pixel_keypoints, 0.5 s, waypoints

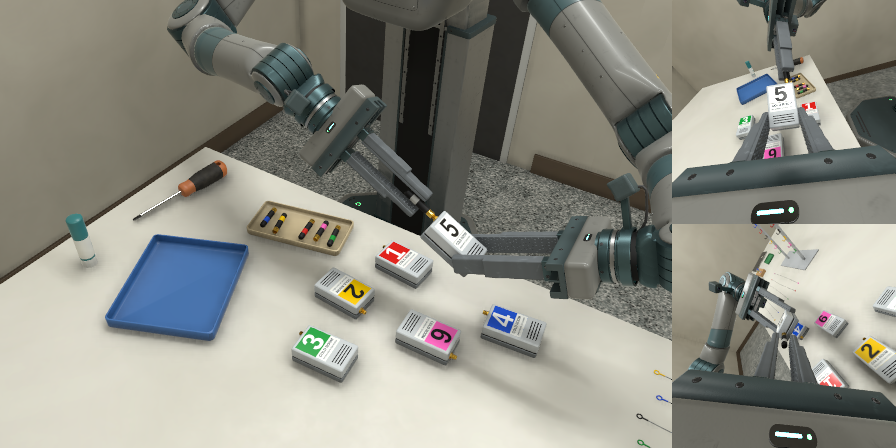R 110 -34 846, 72 69 -10, -60 69 41, 18. L 180 39 820, -82 1 58, 52 -43 74, 49. Camera 702, 0 -76 -65

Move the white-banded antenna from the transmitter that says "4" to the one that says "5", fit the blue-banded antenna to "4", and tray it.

R516374500583454504573470496 L724545500640527496624558504
